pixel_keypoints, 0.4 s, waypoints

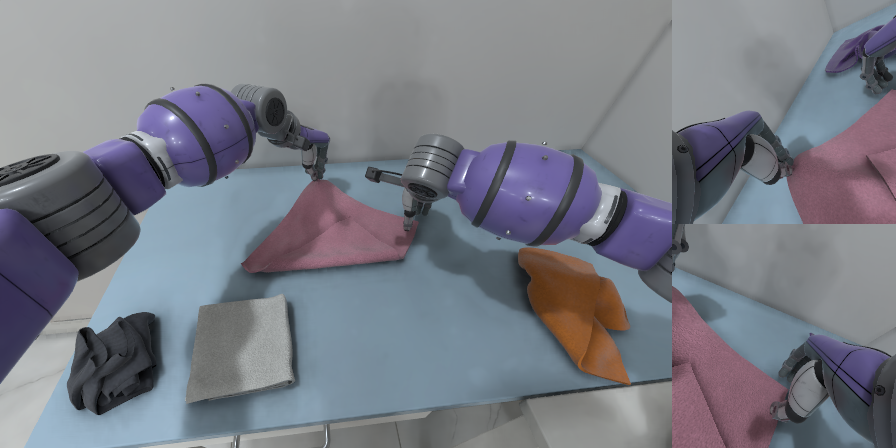R 156 -16 599, 0 69 72, 37 -67 64, 39, tips 14 20 124, 21 73 126, 4 74 125, -13 73 122. L -42 -113 641, 4 66 75, -57 63 -52, 0, tips 13 -40 124, 20 -50 126, 5 -48 124, -13 -47 121. Base. Head -6 46. Camera 1271, 0 -70 -72

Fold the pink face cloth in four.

R584421506570503509574478502t501501501i500500500m500500500r500500500 L475351500t506470485i499520491m500508495r500500500 B500500500 E500500
